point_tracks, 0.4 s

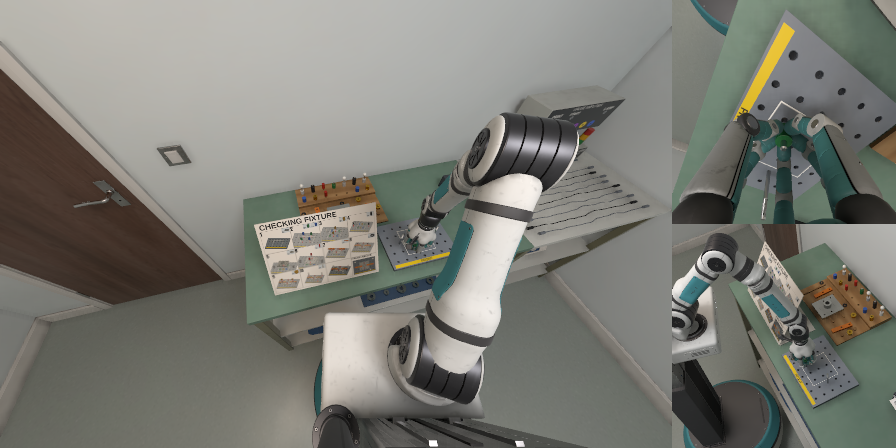R 325 86 926, 2 56 83, 11 -82 56, 13, tips 0 -15 145, 14 -5 145, 8 12 145, -9 12 145, -14 -5 145. Base. Camera 861, 0 -59 -81
0: (422.4, 228.0, 0.827)
1: (414.0, 247.3, 0.917)
2: (413.3, 240.2, 0.935)
3: (0.000, -0.015, 0.145)
4: (0.014, -0.005, 0.145)
5: (0.008, 0.012, 0.145)
6: (-0.009, 0.012, 0.145)
7: (-0.014, -0.005, 0.145)
base: (0.000, 0.000, 0.000)

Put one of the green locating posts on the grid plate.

0: (421.7, 228.8, 0.830)
1: (413.5, 246.4, 0.924)
2: (413.1, 242.2, 0.935)
3: (0.000, 0.006, 0.132)
4: (-0.012, 0.004, 0.126)
5: (-0.008, -0.011, 0.124)
6: (0.007, -0.013, 0.123)
7: (0.013, 0.003, 0.124)
